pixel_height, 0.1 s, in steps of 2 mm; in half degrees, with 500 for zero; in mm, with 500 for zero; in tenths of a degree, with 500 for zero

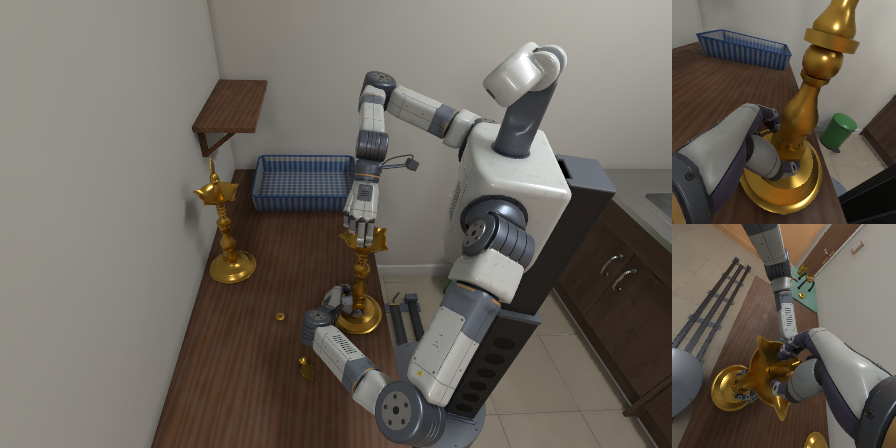R 97 599 669, 1 100 0, -19 1 -98, 34, tips 15 22 124, 24 71 126, 6 71 125, -10 40 65, -21 39 59. L 94 871 667, 71 64 29, 31 9 -95, 47, tips 15 -16 125, 24 -81 125, 6 -74 125, -10 -40 66, -21 -39 59. Base. Camera 1721, 2 64 76, 100 -4 0

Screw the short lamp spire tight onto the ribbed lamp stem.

R364235561500456500500t500500500i500501500m500500500r500500500l500500500 L355302425500500500482t501483496i499510499m500513497r500500498l500500498 B500500500
